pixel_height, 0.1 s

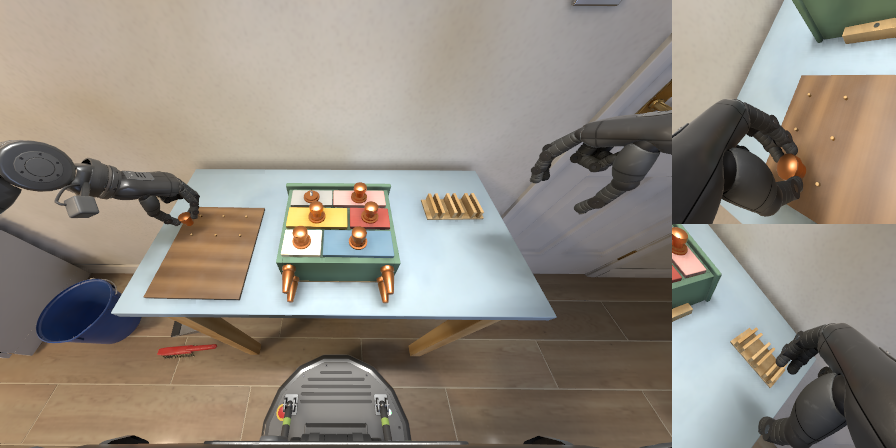R 344 239 248, 0 100 0, -33 0 94, 55, tips 15 12 125, 24 81 125, 6 82 125, -10 40 66, -22 39 59. L -349 400 324, 0 100 0, -70 0 -72, 20, tips 15 -28 124, 24 -63 125, 7 -64 125, -10 -40 60, -21 -40 55. Base. Head 0 46. Camera 469, 0 80 60, 100 0 0

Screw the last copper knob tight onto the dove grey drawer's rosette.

R562188230500500500501t500499500i500500500m500500500r500500500l500501500 L181203111500487500485t501487497i499507498m500505498r500499497l500500499 B500500500
